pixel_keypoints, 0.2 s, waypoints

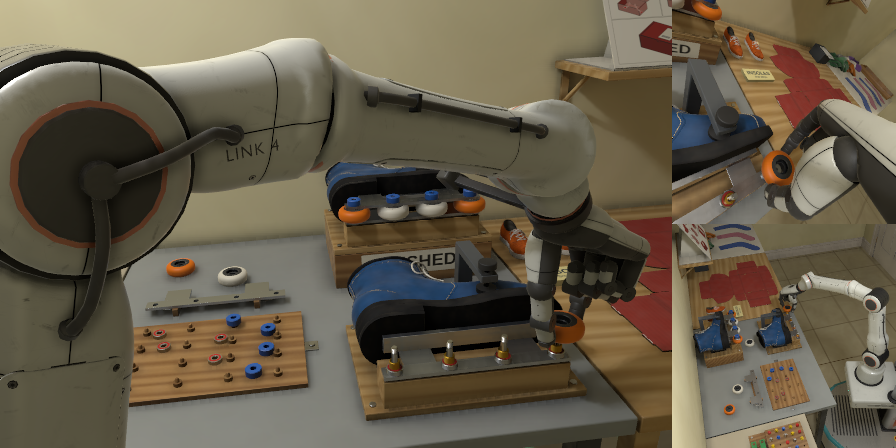R 290 124 719, 5 93 37, 76 -28 59, 31, tips 21 32 176, 21 104 178, 9 64 89, -14 61 79, -31 59 72. Base. Camera 516, -5 -92 -38

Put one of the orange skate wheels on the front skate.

R731531508715665514728648502t502530493i504470492m500500500r500500500l501500500
